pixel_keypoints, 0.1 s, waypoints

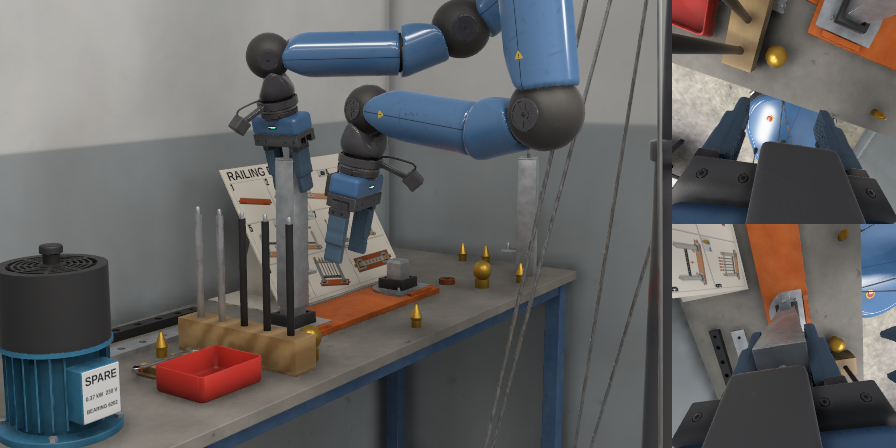R -74 -72 1717, 16 92 36, 80 9 -59, 45. L 16 40 1565, -15 96 25, 46 -16 88, 73. Base. Camera 483, -1 -99 -17

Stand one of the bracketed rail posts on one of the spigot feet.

R445358502445454500470458504 L521426500523529500496544500 B500500500
